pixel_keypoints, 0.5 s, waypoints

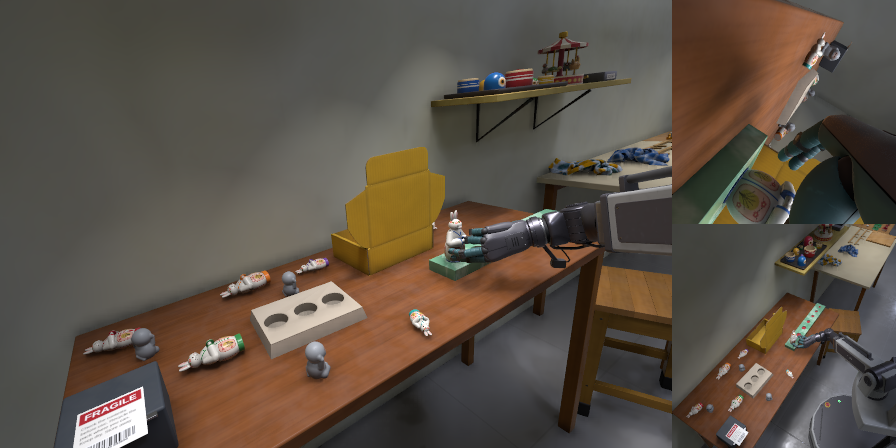R 307 57 801, -51 3 86, -80 35 -49, 66, tips 15 7 122, 24 88 123, 6 88 123, -8 32 78, -19 32 70. Base. Camera 415, -10 -94 -33

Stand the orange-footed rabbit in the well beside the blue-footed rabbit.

R691518489642484473625538463t500485500i500513496m500515500r500500499l501500500 B500500500
